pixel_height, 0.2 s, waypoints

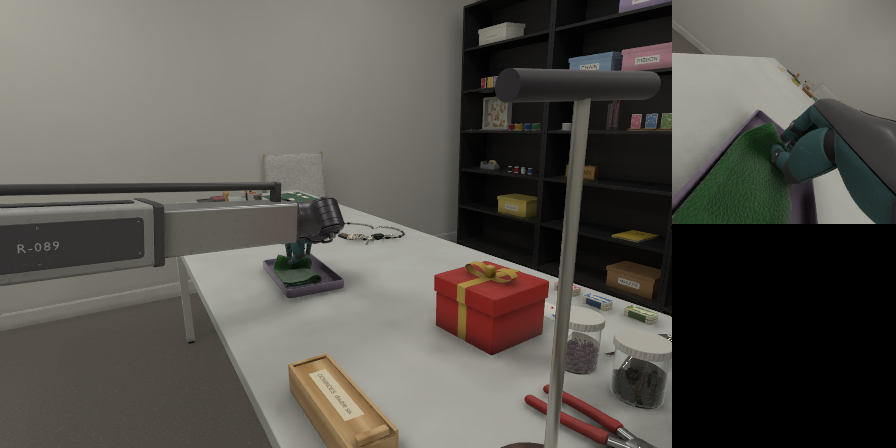R -120 343 1050, -16 93 33, -41 -37 83, 0, tips 23 47 117, 21 65 123, 4 59 122, -13 59 120, -28 60 108. Camera 379, -1 23 97, 100 4 0

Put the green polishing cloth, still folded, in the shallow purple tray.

R293260034500500500549t492465505i500515500m500520501r500522499l500522498
